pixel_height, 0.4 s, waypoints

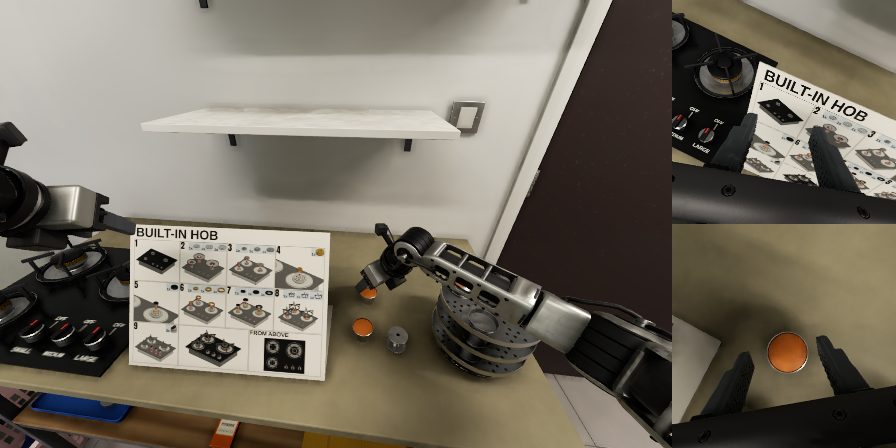R 91 468 470, -28 86 42, 83 0 56, 64. L -365 214 331, -10 71 70, 99 1 14, 53. Base. Camera 540, 0 53 85, 100 0 0

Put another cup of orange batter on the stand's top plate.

R367290031500502499500 L105228326
